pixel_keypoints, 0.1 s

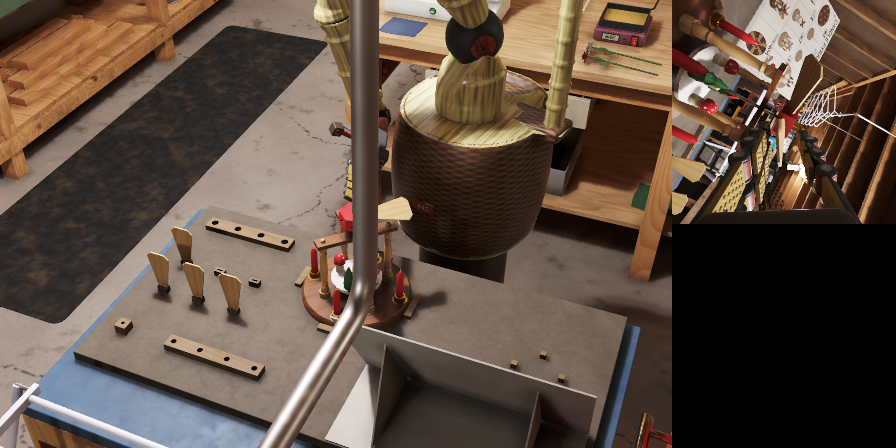R 50 -72 1738, -12 61 -78, 50 -64 -58, 32. Base. Camera 1245, -3 -78 -62

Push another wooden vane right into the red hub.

R530386514519446514532420514 B500500500
